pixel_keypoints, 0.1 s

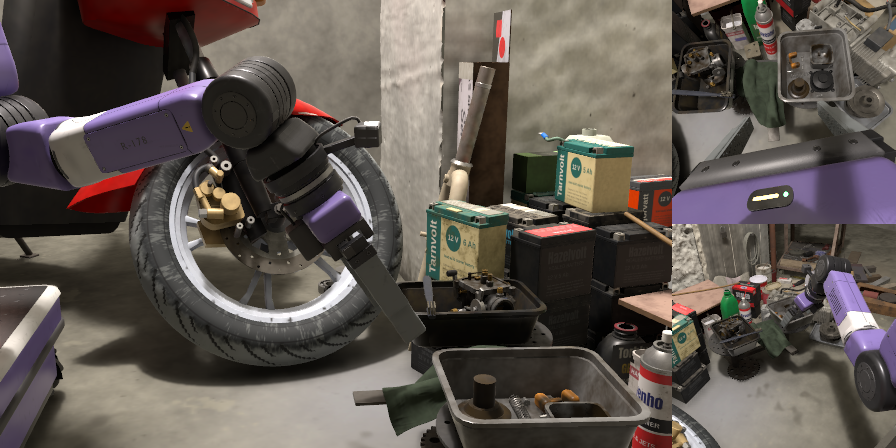R 60 90 736, 55 80 26, 20 18 -96, 110. Camera 543, -1 -97 -23

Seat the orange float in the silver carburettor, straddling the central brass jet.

R498491498543600498577655498
